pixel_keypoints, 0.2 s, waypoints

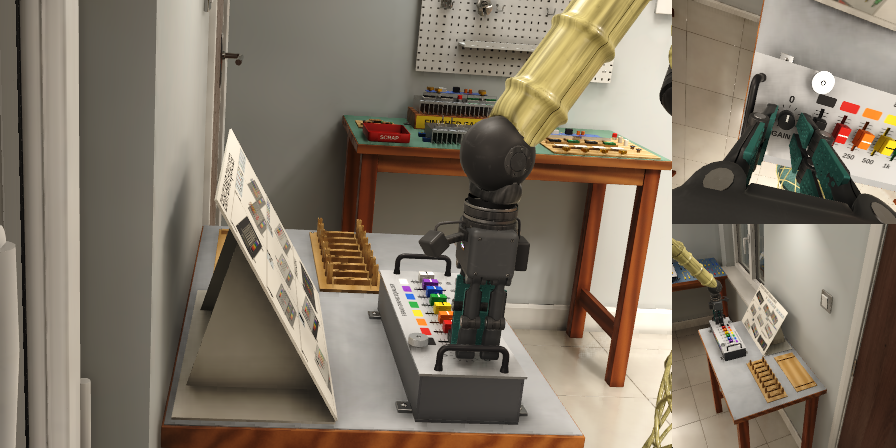R 171 140 1134, -7 96 27, -7 -28 96, 28. Camera 517, 7 -96 -28

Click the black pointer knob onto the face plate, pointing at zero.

R654446491651609471635571509
